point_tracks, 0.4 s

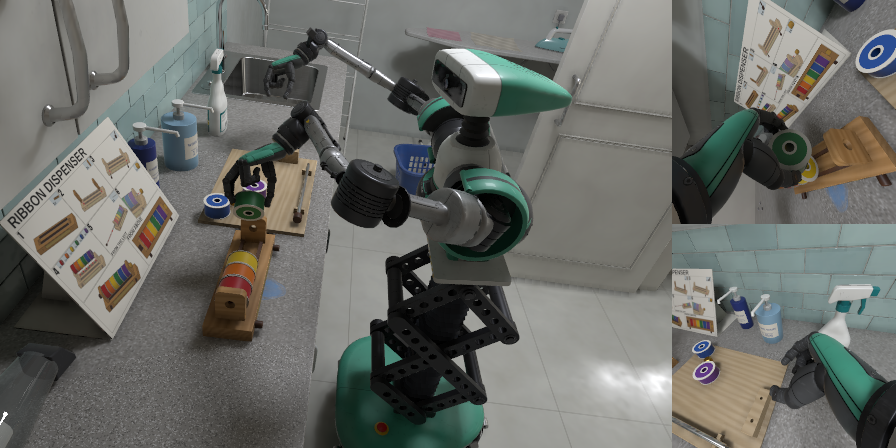R -182 -404 1542, -12 99 -7, -99 -13 -4, 22, tips 15 21 125, 15 73 125, 6 43 74, -10 40 66, -21 39 60. L -193 -55 1118, -13 99 8, 97 11 21, 62, tips 15 -8 125, 24 -85 125, 6 -85 125, -10 -43 56, -22 -41 51. Base. Camera 1725, 13 -80 -59
0: (281.3, 55.2, 1.550)
1: (283.0, 93.6, 1.543)
2: (269.4, 91.7, 1.541)
3: (0.015, 0.021, 0.125)
4: (0.015, 0.073, 0.125)
5: (0.006, 0.043, 0.074)
6: (-0.010, 0.040, 0.066)
7: (-0.021, 0.039, 0.060)
10: (255.4, 145.0, 1.109)
11: (267.3, 200.6, 1.127)
12: (230.4, 196.0, 1.110)
13: (0.015, -0.008, 0.125)
14: (0.024, -0.085, 0.125)
15: (0.006, -0.085, 0.125)
16: (-0.010, -0.043, 0.056)
17: (-0.022, -0.041, 0.051)
base: (0.000, 0.000, 0.000)

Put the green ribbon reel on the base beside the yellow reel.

0: (281.2, 55.3, 1.550)
1: (282.9, 93.7, 1.543)
2: (269.3, 91.8, 1.541)
3: (0.015, 0.020, 0.124)
4: (0.015, 0.072, 0.125)
10: (255.3, 166.9, 1.131)
11: (262.9, 220.2, 1.109)
12: (232.6, 216.2, 1.103)
13: (0.017, -0.036, 0.121)
14: (0.022, -0.070, 0.124)
15: (0.006, -0.071, 0.123)
16: (-0.010, -0.042, 0.056)
17: (-0.021, -0.041, 0.051)
